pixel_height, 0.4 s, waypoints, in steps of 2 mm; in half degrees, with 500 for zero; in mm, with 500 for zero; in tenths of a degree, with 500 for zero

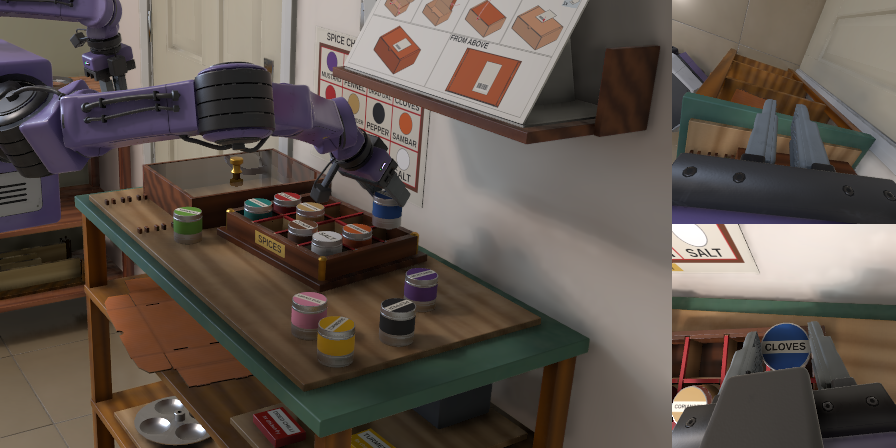R 114 493 1505, 50 68 53, 72 0 -69, 49. L -449 463 1939, 11 98 18, 72 -20 66, 18. Base. Camera 1466, 2 35 94, 100 -5 0

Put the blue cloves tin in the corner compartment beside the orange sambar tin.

R387200479500499500491 L116103502 B500500500
